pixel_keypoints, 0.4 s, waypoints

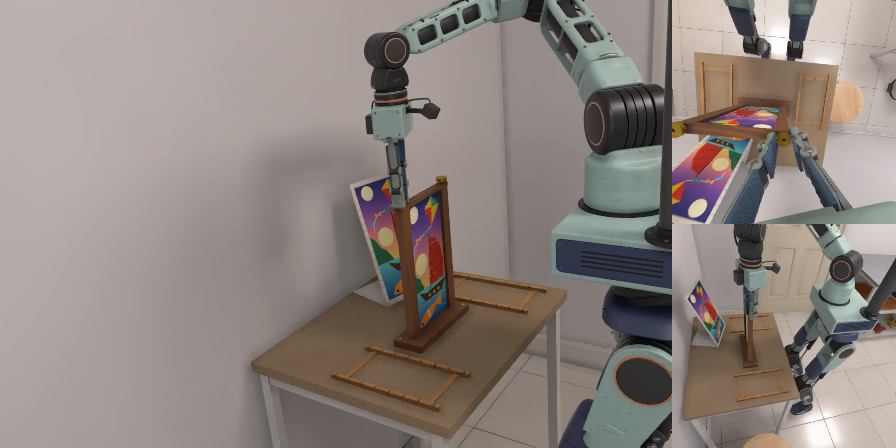R 127 -58 1267, 12 94 32, -30 34 -89, 23. Base. Camera 703, -12 -94 -32

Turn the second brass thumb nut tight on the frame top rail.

R557368500567454489558458511 B500500500
